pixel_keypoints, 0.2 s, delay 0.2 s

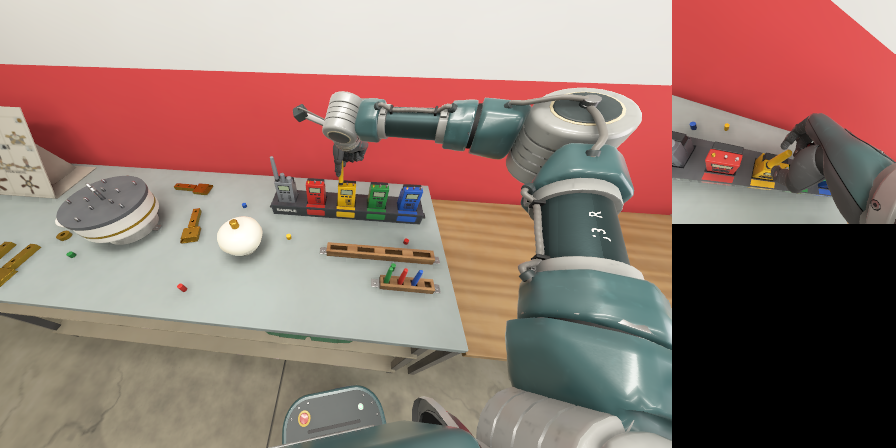R 15 -162 642, -12 59 79, 36 -72 59, 17, tips 14 25 124, 15 69 125, 6 44 69, -10 42 61, -22 40 55. Base. Head -9 50. Camera 1378, 0 -64 -77

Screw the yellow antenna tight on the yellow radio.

R511360536506424522502416514t500501501i500499501m500500504r500500504l501499505 B500500500
